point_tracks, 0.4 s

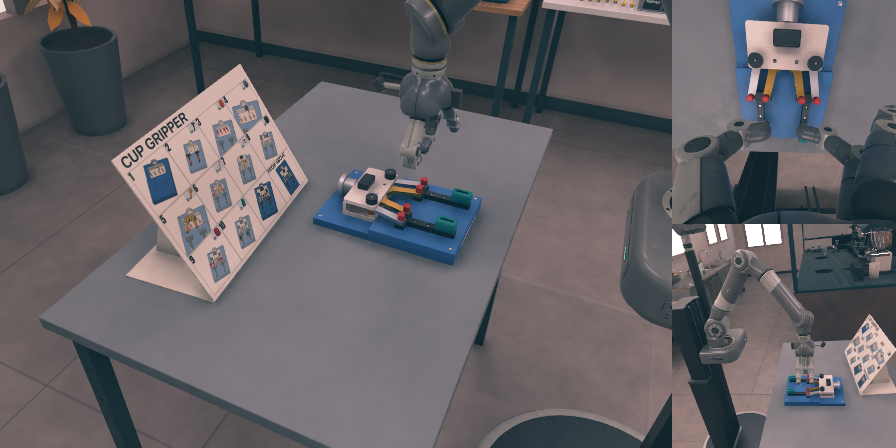R 165 -133 1135, 1 79 61, 44 -55 71, 30, tips 0 -28 157, 30 122 160, 0 25 160, -30 124 157. Base. Camera 750, 0 -79 -61
0: (424.5, 99.3, 1.062)
1: (414.7, 161.6, 1.118)
2: (423.3, 149.6, 1.153)
3: (0.000, -0.028, 0.157)
4: (0.030, 0.122, 0.160)
5: (0.000, 0.025, 0.160)
6: (-0.030, 0.124, 0.157)
base: (0.000, 0.000, 0.000)

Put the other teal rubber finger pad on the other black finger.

0: (422.8, 100.8, 1.064)
1: (412.9, 163.0, 1.119)
2: (421.6, 150.9, 1.155)
3: (0.000, -0.029, 0.157)
4: (0.030, 0.122, 0.159)
5: (0.000, 0.026, 0.159)
